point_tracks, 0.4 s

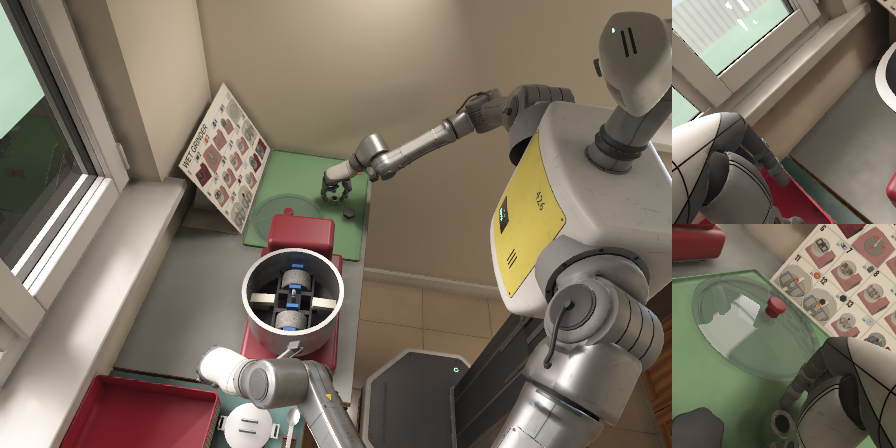R -5 -86 1485, -8 65 75, -99 0 -11, 22, tips 14 24 135, 16 77 135, 7 47 80, -11 43 71. L -230 310 897, -23 57 79, 86 49 -10, 19, tips 15 -26 134, 16 -76 135, 7 -46 80, -11 -44 71. Base. Camera 1101, 8 -65 -76
0: (336.4, 171.1, 1.394)
1: (339.6, 197.4, 1.487)
2: (327.2, 197.4, 1.482)
3: (0.014, 0.024, 0.135)
4: (0.016, 0.077, 0.135)
5: (0.007, 0.047, 0.080)
6: (-0.011, 0.043, 0.071)
10: (224.3, 355.7, 0.802)
11: (230.5, 380.4, 0.895)
12: (214.3, 370.2, 0.899)
13: (0.015, -0.026, 0.134)
14: (0.016, -0.076, 0.135)
15: (0.007, -0.046, 0.080)
16: (-0.011, -0.044, 0.071)
base: (0.000, 0.000, 0.000)

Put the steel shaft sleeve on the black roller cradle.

0: (336.5, 171.0, 1.394)
1: (338.2, 197.4, 1.486)
2: (328.8, 197.3, 1.483)
3: (0.015, 0.033, 0.135)
4: (0.016, 0.070, 0.135)
5: (0.007, 0.048, 0.080)
10: (224.4, 355.7, 0.802)
11: (230.6, 380.5, 0.895)
12: (214.4, 370.2, 0.899)
13: (0.015, -0.025, 0.135)
14: (0.016, -0.077, 0.135)
